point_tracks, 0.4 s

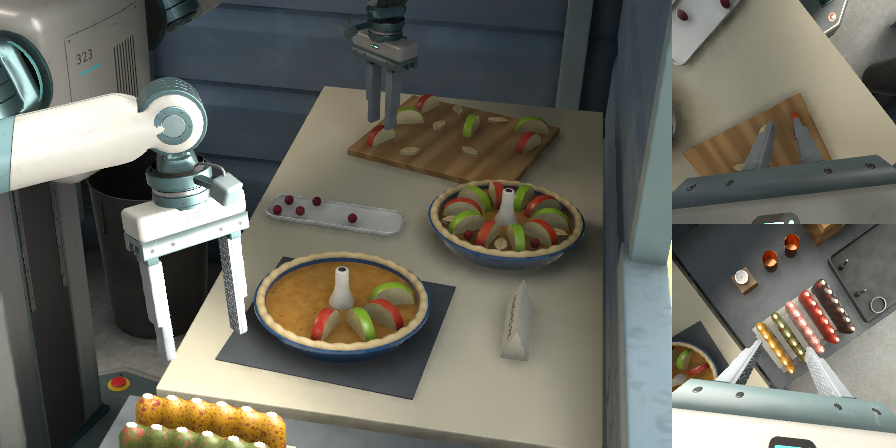R -152 125 1244, 8 92 38, -82 28 -50, 80. L 88 -201 2089, -1 87 50, -67 -38 64, 34. Base. Camera 958, 1 -86 -51
0: (187.5, 236.0, 1.199)
1: (239.8, 318.6, 1.269)
2: (162.1, 347.4, 1.220)
10: (383.3, 58.6, 2.029)
11: (371.3, 113.3, 2.106)
12: (391.1, 122.2, 2.072)
base: (0.000, 0.000, 0.000)

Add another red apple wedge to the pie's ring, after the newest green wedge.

0: (187.7, 236.3, 1.199)
1: (239.9, 318.9, 1.269)
2: (162.2, 347.7, 1.220)
10: (383.1, 55.6, 2.062)
11: (370.8, 109.2, 2.140)
12: (390.8, 118.0, 2.106)
